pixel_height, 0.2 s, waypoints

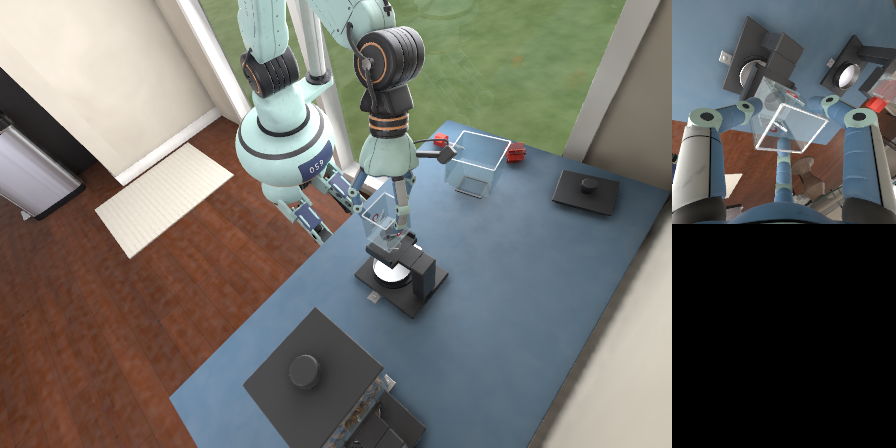R -10 472 371, -12 93 -33, -66 -33 -68, 60, tips 0 -36 146, 33 19 146, -35 20 146. Base. Camera 686, -17 78 60, 98 22 0

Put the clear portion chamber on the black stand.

R388217202500500500485t500510498i486494496m516492495 B500500500
